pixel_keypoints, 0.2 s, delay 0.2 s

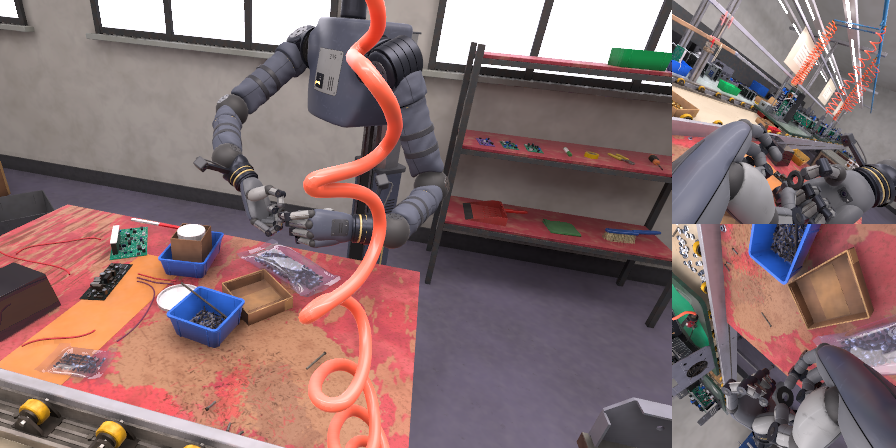R -107 -24 836, 86 14 -49, -9 99 11, 9, tips 18 31 106, 17 65 107, 6 44 69, -10 41 61, -21 40 55. L -100 -20 828, -86 -13 49, 50 -5 86, 20, tips 17 -22 106, 17 -71 108, 6 -44 74, -10 -40 66, -21 -39 60. Camera 1330, 8 -89 -45

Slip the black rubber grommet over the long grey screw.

R398465500442470509441485507t500502499i500499499m500500500r500500500l500500500 L519499471469498466461503471t500500501i500500500m500500500r500500500l500500500
